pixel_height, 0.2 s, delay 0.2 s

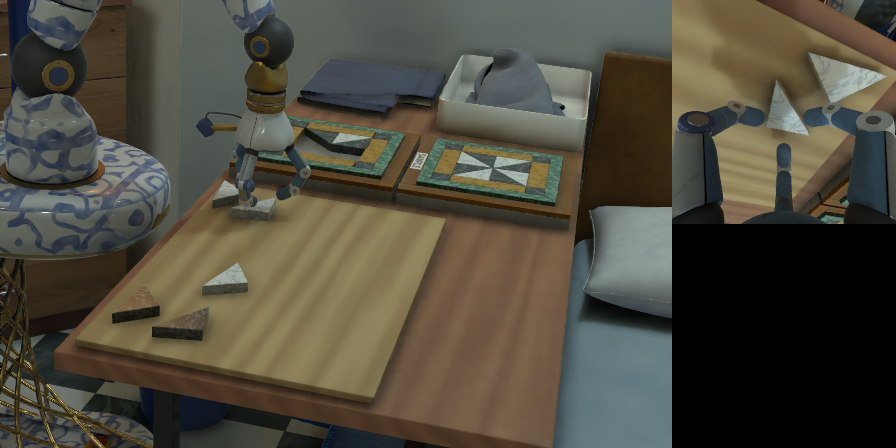R -68 681 1618, 0 100 1, 39 0 92, 47, tips 0 -32 133, 27 16 133, -27 15 133. Base. Camera 723, 3 40 91, 100 -7 0

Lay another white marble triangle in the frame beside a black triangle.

R259201038500500500499t500500500i500500500m500500500 B500500500
